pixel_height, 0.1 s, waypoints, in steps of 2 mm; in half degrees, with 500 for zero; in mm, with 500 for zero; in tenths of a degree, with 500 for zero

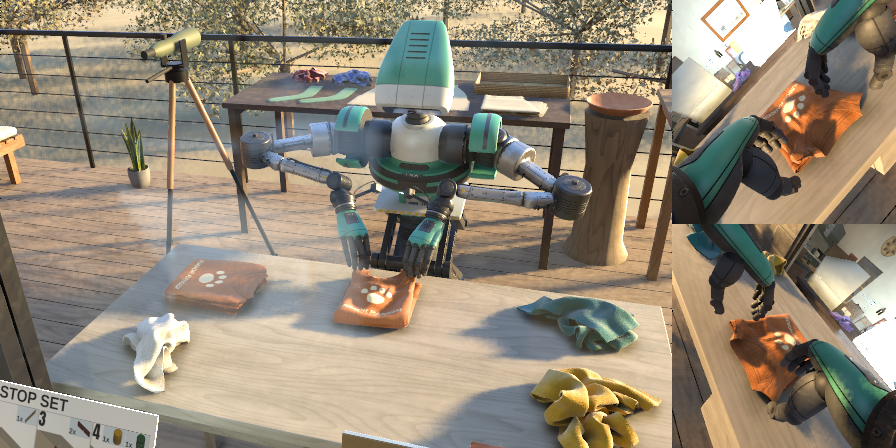R 36 869 1519, 4 99 -12, 28 -12 -95, 57, tips 15 11 124, 21 83 125, 4 83 125, -13 83 122, -28 85 109. L 183 873 1474, -8 99 -9, 58 12 81, 52, tips 15 -13 125, 21 -80 125, 4 -80 126, -13 -81 121, -27 -83 109. Base. Camera 1733, -2 45 89, 100 4 0

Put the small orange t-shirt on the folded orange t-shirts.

R360265427500501501493t500503500i500499500m500498500r500498500l500498500 L412272425501510502501t500500500i500500500m500500500r500500500l500500500 B499500500
